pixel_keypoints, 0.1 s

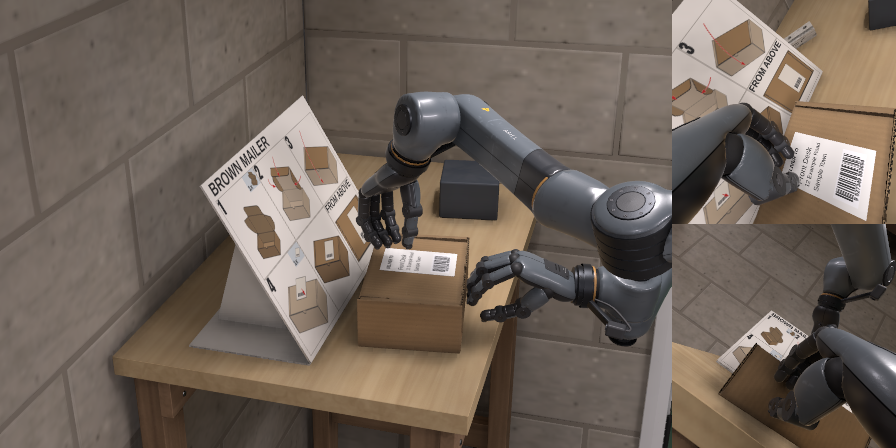R 218 119 1451, -80 50 33, -59 -76 -28, 19, tips 17 29 124, 25 64 124, 6 65 124, -14 65 121. L 97 20 1493, 14 95 28, 62 14 -77, 16, tips 17 -30 123, 25 -63 125, 6 -63 125, -14 -63 121. Base. Camera 773, -2 -91 -42

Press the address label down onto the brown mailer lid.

R719560499655632499642606500t500500500i500499500m500500500r500500500 L552405501572520500553515502t500501500i500499500m500499500r500499500 B500500500
